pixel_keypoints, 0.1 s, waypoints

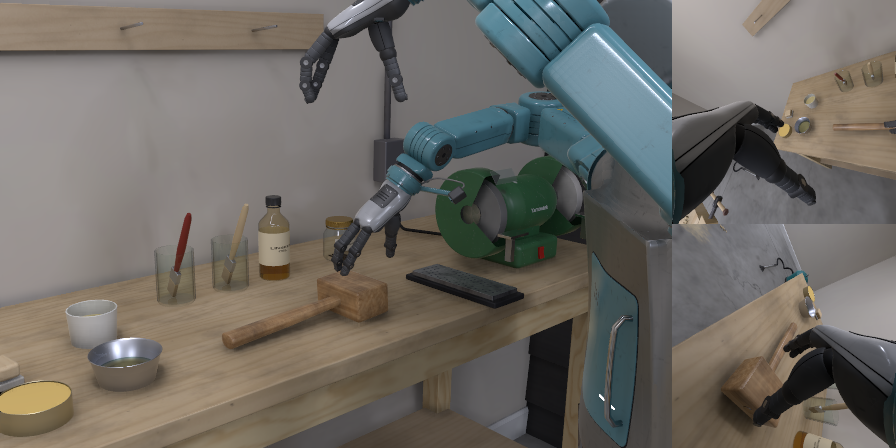R 55 60 1263, -18 84 52, -76 22 -61, 96, tips 15 -9 124, 21 103 125, 4 103 125. L 26 -173 955, 0 97 24, 100 2 -8, 96, tips 15 12 123, 21 -106 124, 4 -106 125. Camera 1373, 0 -97 -24

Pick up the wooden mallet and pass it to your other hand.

R540489514549562513502588514t500500500i500500500m500500500 L519161500
